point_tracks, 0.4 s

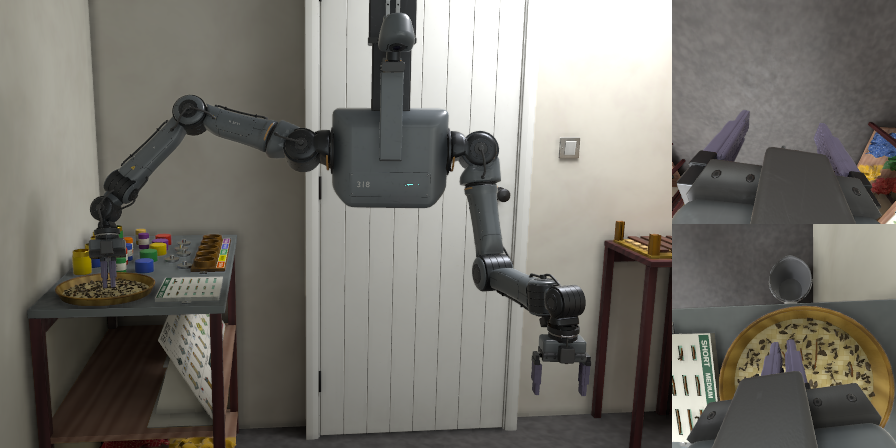R -628 165 1958, 9 99 -14, -97 5 -24, 10. L 511 376 1618, -1 98 19, -100 -1 4, 94. Base. Camera 1439, 1 -98 -19
0: (106.4, 239.8, 1.975)
1: (113.8, 282.3, 1.961)
2: (102.5, 283.0, 1.954)
10: (561.6, 337.7, 1.595)
11: (533.0, 386.9, 1.621)
12: (583.4, 388.1, 1.616)
base: (0.000, 0.000, 0.000)

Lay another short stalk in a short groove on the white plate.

0: (98.8, 245.9, 1.977)
1: (106.1, 288.4, 1.963)
2: (94.7, 289.2, 1.956)
10: (561.8, 337.6, 1.595)
11: (533.1, 386.9, 1.621)
12: (583.6, 388.1, 1.616)
